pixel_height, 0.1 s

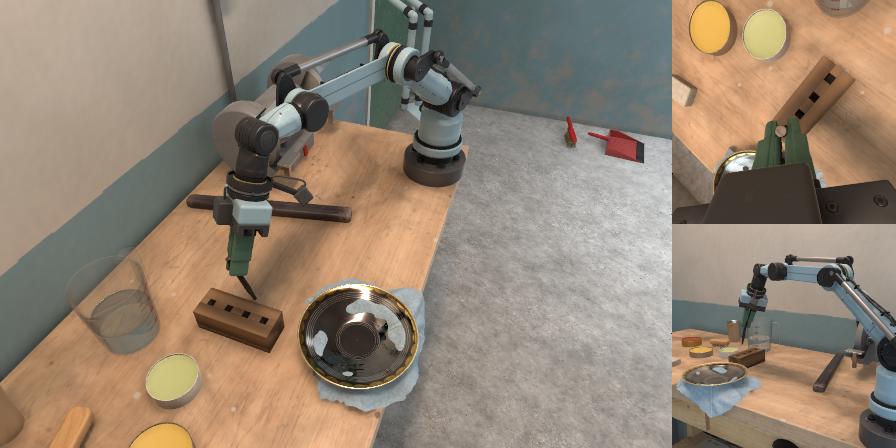R -165 545 487, -22 91 -36, -45 24 86, 8. Camera 713, -1 68 73, 100 1 0

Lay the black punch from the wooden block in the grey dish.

R246268161498512485492
